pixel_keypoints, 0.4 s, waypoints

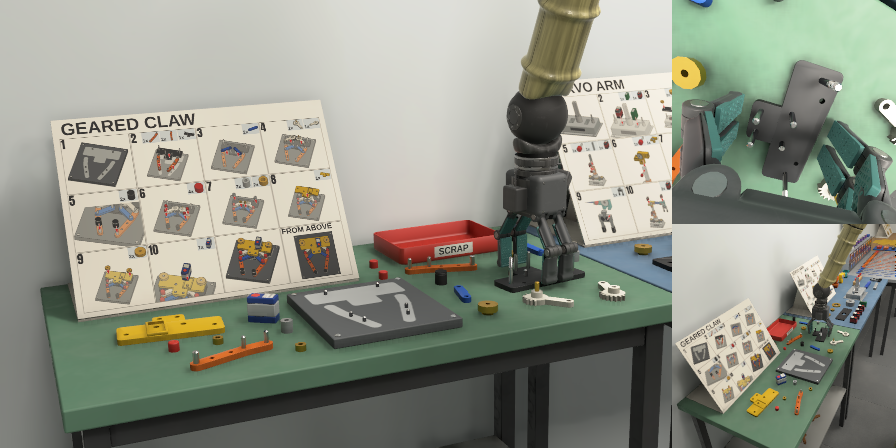R 299 65 1395, 3 97 25, 46 20 -86, 92. Base. Camera 1188, -4 -97 -24

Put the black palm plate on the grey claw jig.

R697453500672555501720583501
